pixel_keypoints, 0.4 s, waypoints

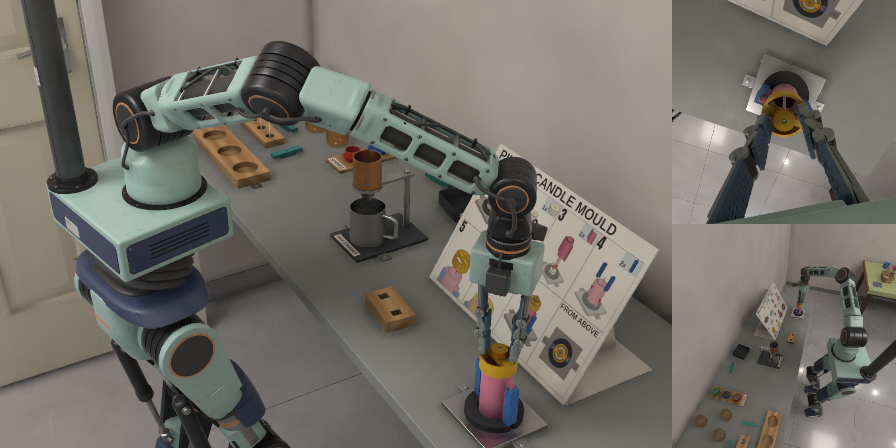R 254 184 1443, 3 84 54, 90 21 -38, 35. Base. Camera 1078, -2 -85 -53

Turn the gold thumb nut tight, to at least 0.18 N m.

R667582500652671497673679503 B500500500
